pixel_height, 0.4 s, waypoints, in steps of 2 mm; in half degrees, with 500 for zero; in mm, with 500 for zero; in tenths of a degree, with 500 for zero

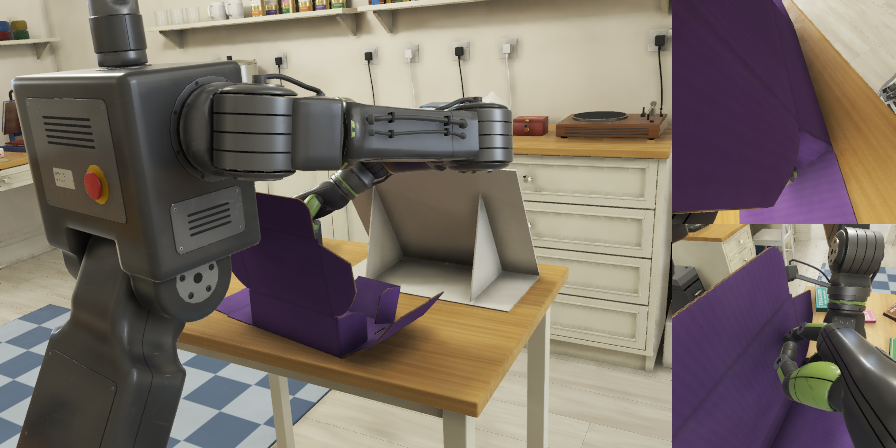R -107 362 1063, -34 77 -54, -85 0 53, 0, tips 33 78 94, 27 110 121, 5 40 64, -10 37 58, -22 37 54. L -181 502 1165, -4 100 5, -87 -6 49, 0, tips 14 -40 123, 20 -52 125, 6 -51 124, -10 -43 56, -22 -42 51. Base. Camera 1335, -2 29 96, 100 8 0

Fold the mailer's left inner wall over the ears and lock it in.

R283251486500500500500t501500500i501499500m500500500r500500500l500500500 L263302414500500500501t499474487i499518491m499509495r500500500l501501501
